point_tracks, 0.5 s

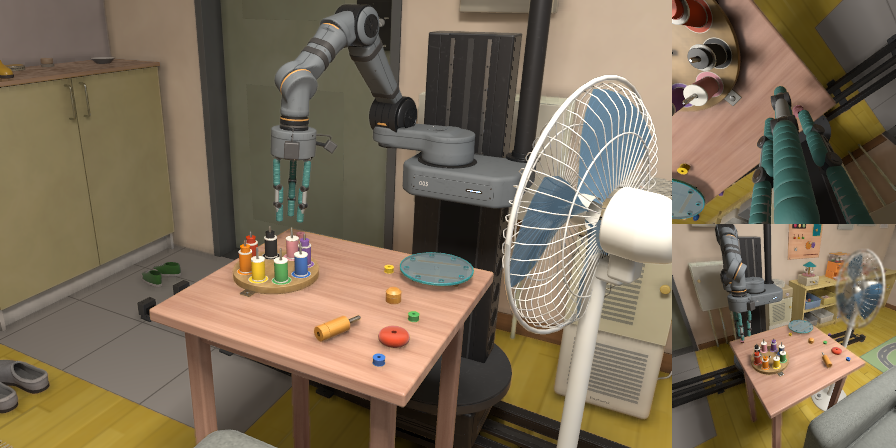R -106 -24 1380, -7 94 32, -87 -21 44, 38. Base. Camera 550, 0 -93 -36
0: (291.5, 162.1, 1.341)
1: (299.9, 215.4, 1.367)
2: (278.9, 210.2, 1.393)
base: (0.000, 0.000, 0.000)

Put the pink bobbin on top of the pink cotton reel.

0: (299.2, 172.6, 1.384)
1: (310.4, 223.1, 1.414)
2: (289.8, 218.8, 1.440)
